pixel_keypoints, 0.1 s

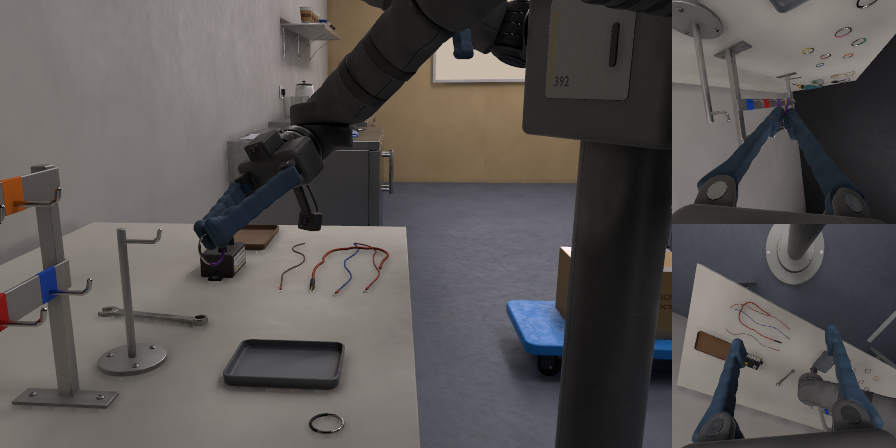R 153 -271 959, 1 97 23, 53 19 -83, 124. L -131 8 648, -45 56 -70, 78 -14 -61, 1. Camera 326, -1 -97 -23

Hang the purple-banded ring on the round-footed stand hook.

R597133500567247500627241500 L421429554365481547355486541
